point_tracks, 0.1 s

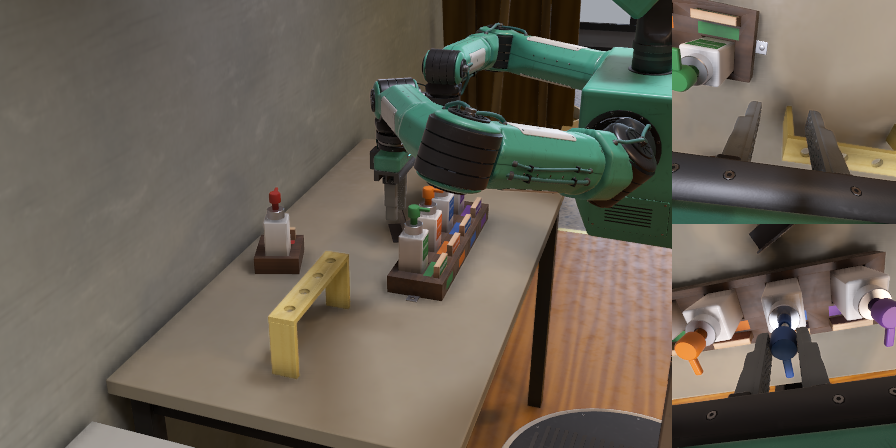R 227 -134 1858, 2 90 43, 37 -40 84, 23. L 110 -29 1590, 3 90 43, -37 41 -84, 41. Base. Camera 867, -3 -90 -43
0: (441.9, 107.3, 1.807)
1: (437.6, 164.4, 1.840)
2: (443.0, 157.5, 1.876)
10: (394.9, 145.8, 1.539)
11: (389.8, 213.9, 1.564)
12: (400.0, 200.9, 1.615)
base: (0.000, 0.000, 0.000)

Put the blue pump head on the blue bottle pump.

0: (442.0, 109.4, 1.808)
1: (439.2, 164.5, 1.851)
2: (441.6, 161.3, 1.868)
10: (395.0, 145.8, 1.539)
11: (389.8, 213.8, 1.564)
12: (400.0, 200.9, 1.615)
